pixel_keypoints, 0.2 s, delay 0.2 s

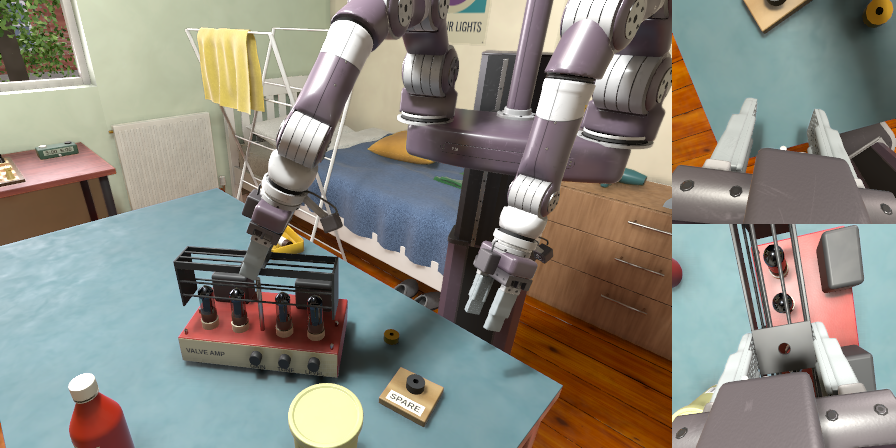R -132 61 676, -39 80 46, 14 -44 89, 51. L 261 161 721, -29 93 21, -24 -28 93, 50. Base. Camera 573, 1 -89 -45

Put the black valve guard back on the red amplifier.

R445490523417588535426564507 L671541500 B500500500
